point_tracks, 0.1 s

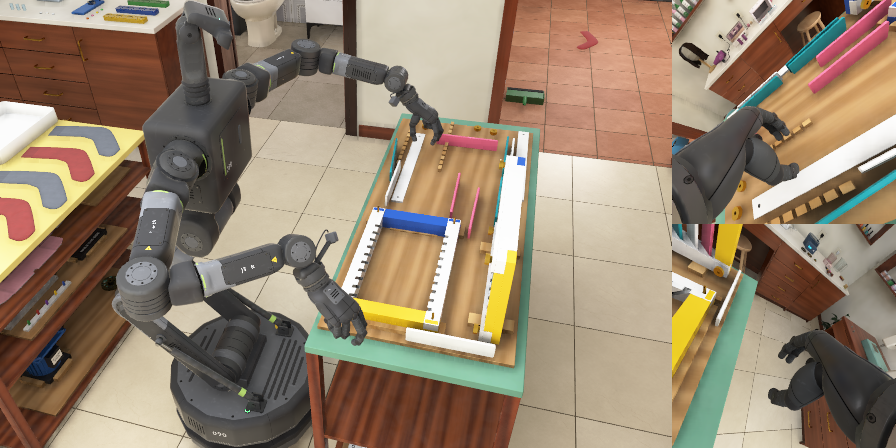R 17 235 1350, 3 78 62, 82 34 -46, 50, tips 15 14 124, 24 79 126, 6 80 126, -10 40 66, -21 39 59. L 293 -282 2047, 3 78 62, -95 -17 26, 46, tips 15 -16 125, 23 -77 125, 6 -77 125, -10 -40 66, -22 -39 59. Base. Camera 1171, -3 -78 -63
0: (341.7, 291.1, 1.275)
1: (329.8, 323.5, 1.366)
2: (356.4, 336.9, 1.333)
3: (0.015, 0.014, 0.124)
4: (0.024, 0.079, 0.126)
5: (0.006, 0.080, 0.126)
6: (-0.010, 0.040, 0.066)
7: (-0.021, 0.039, 0.059)
10: (425.3, 105.5, 1.972)
11: (413.4, 136.8, 2.055)
12: (432.9, 139.4, 2.038)
13: (0.015, -0.016, 0.125)
14: (0.023, -0.077, 0.125)
15: (0.006, -0.077, 0.125)
16: (-0.010, -0.040, 0.066)
17: (-0.022, -0.039, 0.059)
base: (0.000, 0.000, 0.000)

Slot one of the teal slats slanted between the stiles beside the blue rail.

0: (339.7, 294.1, 1.271)
1: (328.1, 326.2, 1.362)
2: (354.6, 339.7, 1.330)
10: (424.3, 105.1, 1.964)
11: (412.6, 136.3, 2.048)
12: (432.1, 139.0, 2.030)
17: (-0.021, -0.039, 0.059)
base: (-0.006, -0.047, 0.069)
